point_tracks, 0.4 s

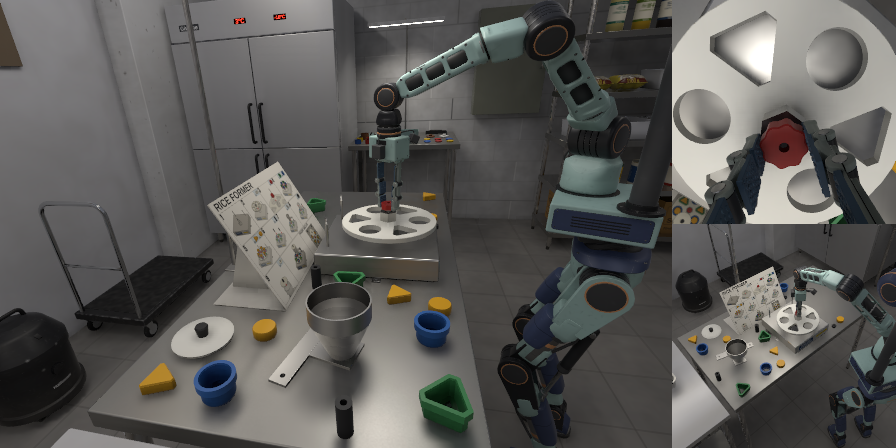R 150 -66 1002, 5 92 38, 64 26 -72, 38. Base. Camera 502, -6 -92 -38
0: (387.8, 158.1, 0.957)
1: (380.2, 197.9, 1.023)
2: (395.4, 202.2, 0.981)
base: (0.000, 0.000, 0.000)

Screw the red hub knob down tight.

0: (387.6, 158.0, 0.959)
1: (386.0, 198.9, 1.012)
2: (389.2, 200.8, 0.995)
